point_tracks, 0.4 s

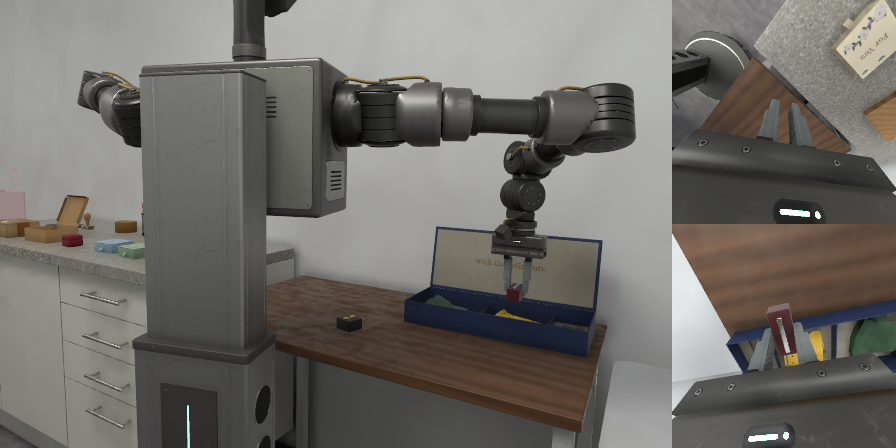R 410 142 1117, -2 99 12, -85 -8 52, 27. L -424 -13 1434, -2 99 12, 2 -12 99, 15. Base. Camera 420, 2 -99 -12
0: (518.8, 233.2, 1.102)
1: (526.3, 287.0, 1.105)
2: (504.8, 284.0, 1.130)
10: (188.9, 177.3, 1.420)
11: (191.5, 217.9, 1.451)
12: (187.8, 219.2, 1.417)
base: (0.000, 0.000, 0.000)

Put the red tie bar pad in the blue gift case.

0: (535.3, 235.3, 1.112)
1: (536.4, 287.7, 1.122)
2: (527.1, 286.4, 1.132)
10: (188.7, 177.4, 1.420)
11: (191.4, 218.0, 1.451)
12: (187.6, 219.3, 1.417)
